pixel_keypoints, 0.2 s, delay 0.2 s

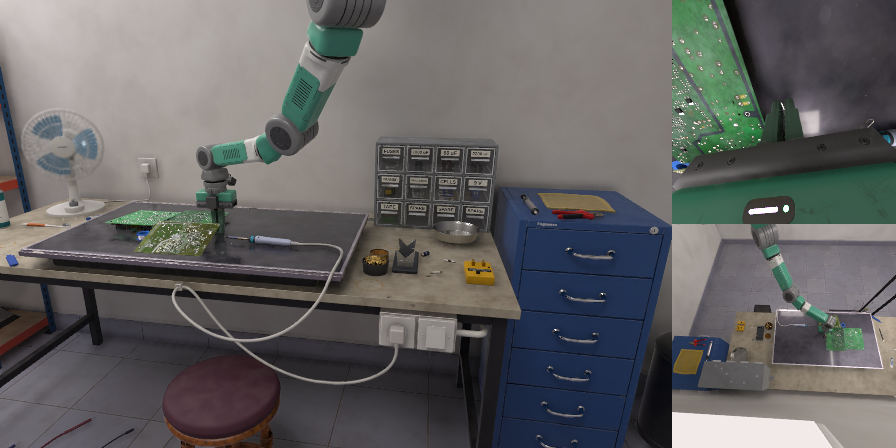R -358 15 1416, 0 95 31, 99 4 -12, 5. Base. Camera 1236, 0 -95 -31

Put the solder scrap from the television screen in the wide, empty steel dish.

R382426486384483491389483491 B500500500
